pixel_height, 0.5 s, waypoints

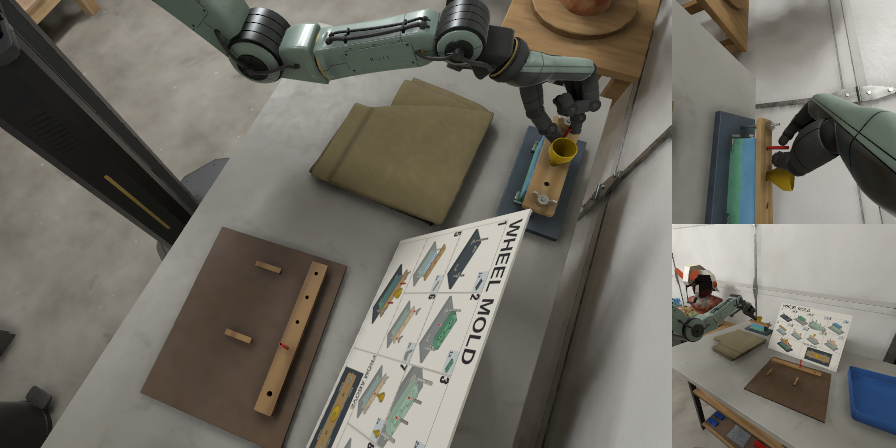R 332 611 428, 38 74 -56, 90 -15 40, 6, tips 20 38 149, 21 74 150, 8 53 83, -13 49 75. Base. Camera 714, -9 91 40, 99 10 0

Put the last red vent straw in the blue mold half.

R568123119500500500501t500500500i500500500m499500505r500499504 B500500500
